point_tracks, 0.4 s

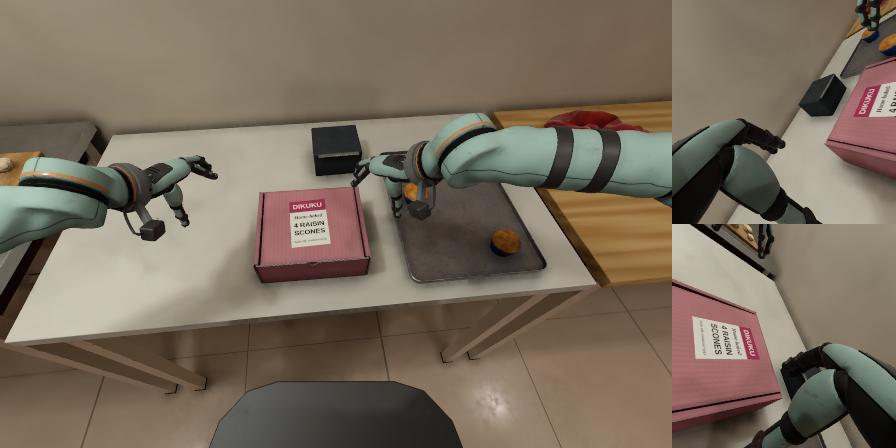R 74 -51 545, -7 51 86, -71 -63 32, 81, tips 13 -10 103, 20 88 105, 6 89 106. L -240 -48 525, 9 37 92, -33 89 -33, 81, tips 13 11 103, 17 -86 105, 4 -90 105. Base. Head 0 50. Camera 571, 0 -59 -81
0: (390.4, 146.7, 0.443)
1: (397.0, 212.0, 0.529)
2: (355.3, 178.8, 0.562)
3: (0.013, -0.010, 0.103)
4: (0.020, 0.088, 0.105)
5: (0.006, 0.089, 0.106)
10: (153.1, 155.6, 0.414)
11: (183.5, 221.0, 0.509)
12: (210.9, 171.6, 0.541)
13: (0.013, 0.011, 0.103)
14: (0.017, -0.086, 0.105)
15: (0.004, -0.090, 0.105)
base: (0.000, 0.000, 0.000)
head: (-0.001, 0.873)

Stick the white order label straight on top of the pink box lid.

0: (439.5, 134.3, 0.439)
1: (431.3, 202.8, 0.527)
2: (397.0, 162.5, 0.563)
3: (0.013, -0.010, 0.104)
4: (0.020, 0.089, 0.104)
5: (0.005, 0.089, 0.106)
10: (153.2, 155.7, 0.414)
11: (183.6, 221.0, 0.508)
12: (211.0, 171.7, 0.541)
14: (0.017, -0.089, 0.104)
